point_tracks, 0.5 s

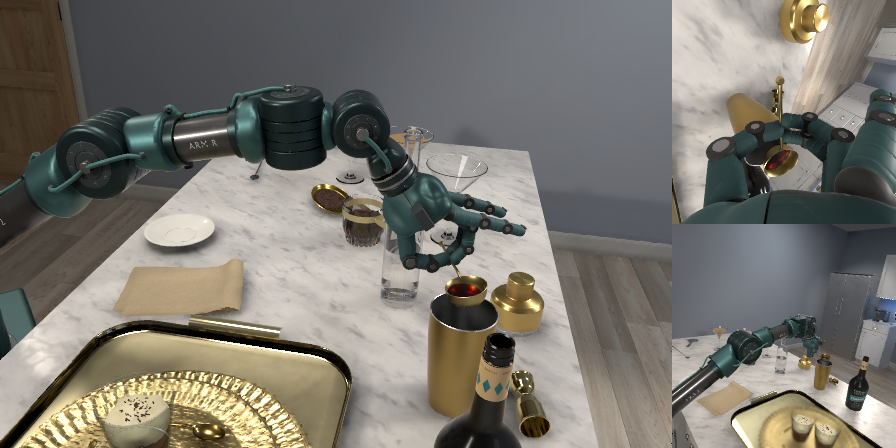R 169 51 869, 56 73 39, 82 -55 -15, 0, tips 0 -10 129, 35 95 136, 12 5 131, -12 4 130, -35 97 134. Camera 645, 3 -89 -46
0: (409.3, 196.4, 0.822)
1: (446.2, 262.3, 0.870)
2: (458.0, 254.7, 0.867)
3: (0.000, -0.010, 0.129)
4: (0.035, 0.095, 0.136)
5: (0.012, 0.005, 0.131)
6: (-0.012, 0.004, 0.130)
7: (-0.035, 0.097, 0.134)

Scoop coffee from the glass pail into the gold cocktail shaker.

0: (403.4, 206.0, 0.822)
1: (447.6, 265.7, 0.872)
2: (458.5, 257.0, 0.868)
3: (0.000, -0.006, 0.125)
4: (0.035, 0.094, 0.136)
5: (0.012, 0.004, 0.131)
6: (-0.012, 0.002, 0.129)
7: (-0.035, 0.098, 0.133)
